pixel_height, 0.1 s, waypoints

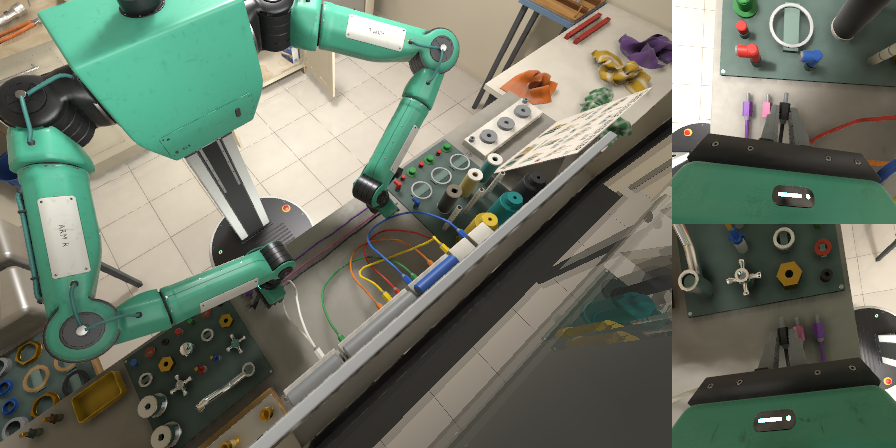R -227 883 192, -39 87 -31, -63 0 78, 15. L 176 878 508, 42 87 26, 53 0 -85, 15. Base. Camera 923, 0 89 45, 100 0 0

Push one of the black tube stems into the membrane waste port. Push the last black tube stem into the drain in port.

R253296078500501501485 L388198085500500500485 B500500500
